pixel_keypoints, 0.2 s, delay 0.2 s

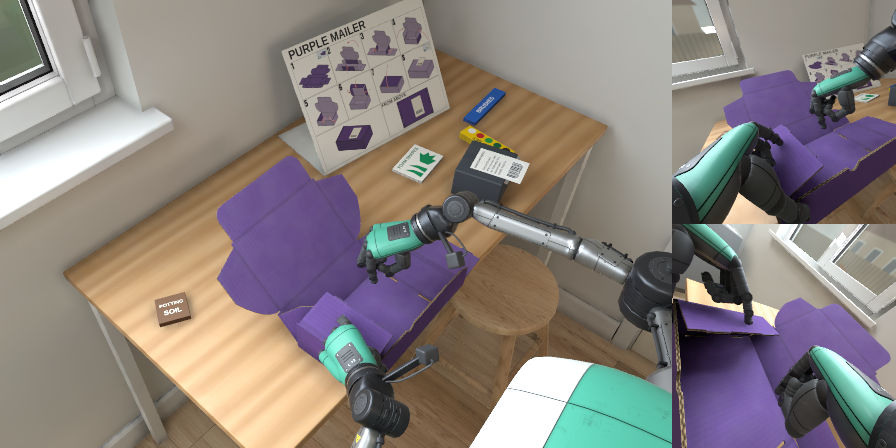R 73 101 1193, -20 68 71, -98 -11 -18, 0, tips 21 44 80, 17 47 124, 6 44 75, -10 40 66, -22 39 59. L 41 204 1085, 17 16 97, 63 74 -24, 64, tips 17 9 122, 15 -96 126, 7 -44 75, -10 -40 66, -21 -39 60. Base. Camera 1014, 0 -68 -73

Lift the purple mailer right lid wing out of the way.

R547467508532527512523522514t500500500i500501500m500500500r500500500l500500500 L512678502536701503511653500t499499500i500505501m500500500r500500500l500500500 B500500500
